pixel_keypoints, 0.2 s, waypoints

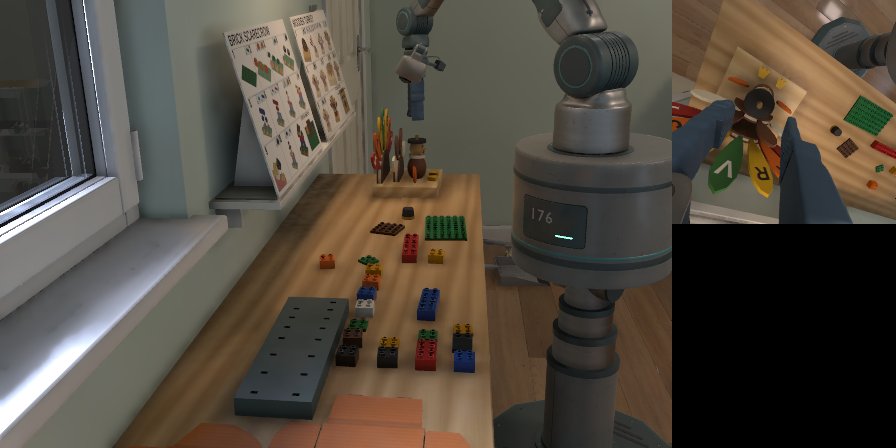R 221 -293 1995, 5 98 20, 4 20 -98, 60. Base. Camera 569, -4 -95 -31

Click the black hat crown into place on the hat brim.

R576271484577339480580340487 B500500500
